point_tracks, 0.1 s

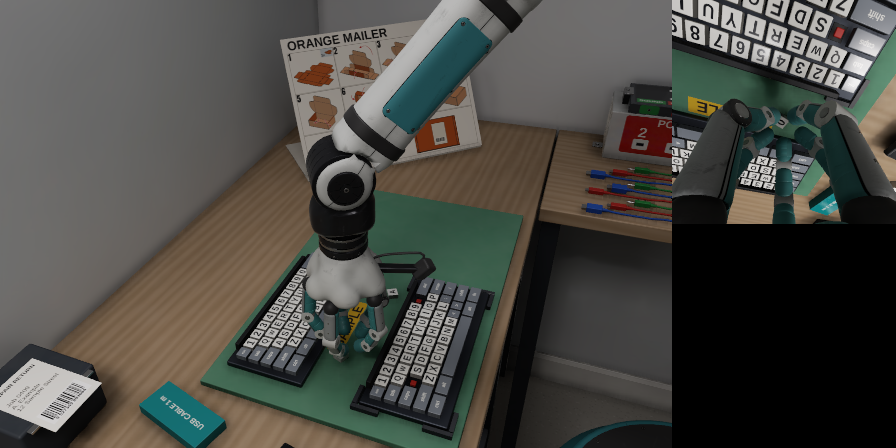R 16 152 800, 5 83 55, -86 32 -41, 23, tips 0 -20 146, 19 -6 146, 11 16 146, -12 16 146, -19 -6 147. Camera 625, -4 -83 -55
0: (343.6, 264.6, 0.734)
1: (360.4, 328.8, 0.809)
2: (333.2, 341.4, 0.791)
3: (0.000, -0.020, 0.146)
4: (0.019, -0.006, 0.146)
5: (0.011, 0.016, 0.146)
6: (-0.012, 0.016, 0.146)
7: (-0.019, -0.006, 0.147)

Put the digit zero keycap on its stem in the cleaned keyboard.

0: (337.2, 270.0, 0.740)
1: (352.5, 331.1, 0.819)
2: (329.6, 347.6, 0.795)
3: (0.000, -0.019, 0.146)
